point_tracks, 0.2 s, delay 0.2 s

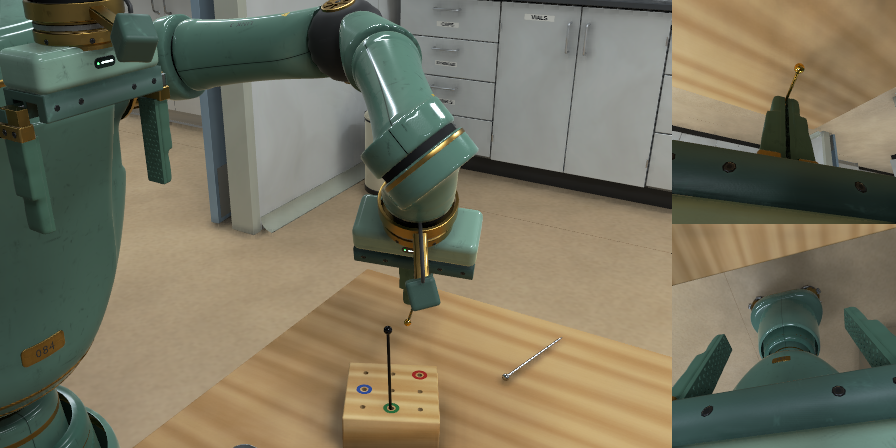R -188 -27 602, 2 91 41, -55 35 -75, 110. L 82 69 758, 7 60 80, -97 -15 20, 1. Camera 430, -2 -91 -41
0: (79.4, 39.2, 0.552)
1: (161.5, 165.7, 0.650)
2: (33.7, 217.1, 0.553)
10: (416.5, 219.5, 0.663)
11: (404.8, 288.9, 0.760)
12: (425.1, 292.4, 0.756)

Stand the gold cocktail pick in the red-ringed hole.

0: (79.0, 39.0, 0.552)
1: (161.2, 165.6, 0.650)
2: (33.4, 217.1, 0.552)
10: (437.6, 189.0, 0.654)
11: (409.9, 273.7, 0.742)
12: (428.4, 281.5, 0.736)
